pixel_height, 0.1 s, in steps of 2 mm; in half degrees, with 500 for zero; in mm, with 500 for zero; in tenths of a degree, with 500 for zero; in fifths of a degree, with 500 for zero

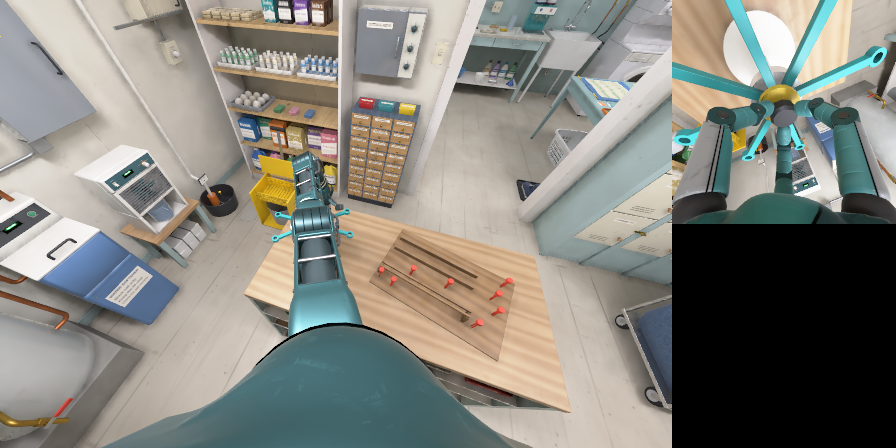R -90 655 548, -27 96 -11, -89 -29 -36, 28, tips 0 -22 152, 20 11 151, -19 11 152. Base. Head 3 52. Camera 1713, 0 79 62, 100 0 0

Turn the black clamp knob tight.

R311216529500556499485t500521489i475486486m524486486 B500500500 E500500
